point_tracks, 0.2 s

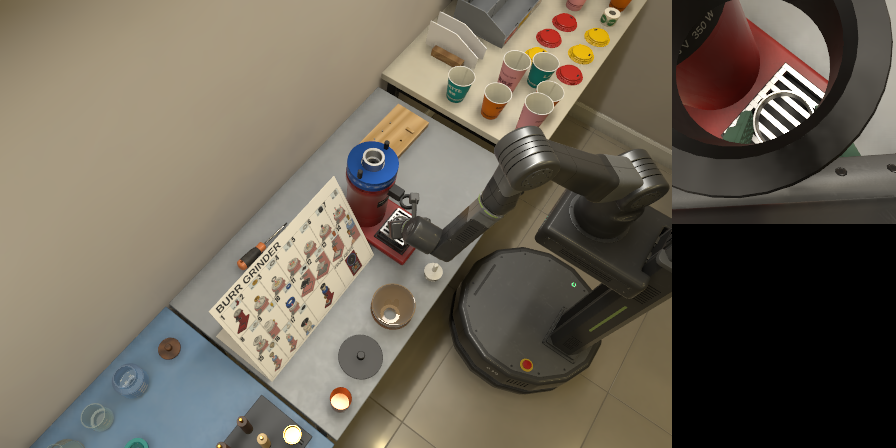R 193 0 1562, -10 -12 99, 99 -10 9, 58. Base. Camera 1450, 3 -47 -88
0: (410.5, 228.3, 1.444)
1: (387.6, 224.5, 1.559)
2: (413.8, 221.8, 1.566)
base: (0.000, 0.000, 0.000)

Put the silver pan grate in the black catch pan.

0: (410.4, 228.9, 1.447)
1: (388.9, 224.8, 1.563)
2: (411.7, 222.4, 1.569)
